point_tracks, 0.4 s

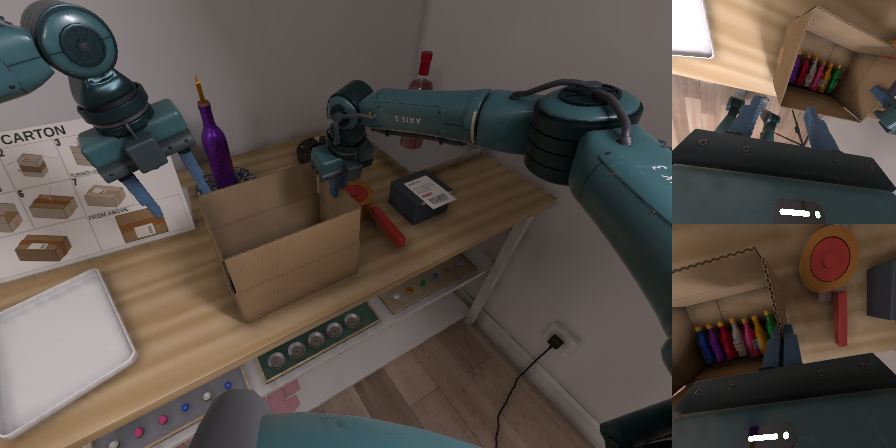R 2 -71 689, -11 55 83, 87 -35 35, 3. L -225 -40 469, 13 65 75, 82 -50 29, 60. Base. Head -15 44. Camera 1336, 0 -72 -69
0: (343.5, 146.5, 0.589)
1: (331.1, 190.9, 0.685)
2: (340.5, 187.4, 0.693)
10: (126.4, 121.0, 0.379)
11: (203.7, 182.0, 0.481)
12: (150.3, 208.6, 0.458)
base: (0.000, 0.000, 0.000)
head: (-0.262, 0.767)

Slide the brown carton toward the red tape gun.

0: (343.5, 147.0, 0.590)
1: (328.4, 192.4, 0.682)
2: (343.5, 186.9, 0.695)
10: (126.4, 121.0, 0.379)
11: (203.7, 182.0, 0.480)
12: (150.3, 208.6, 0.458)
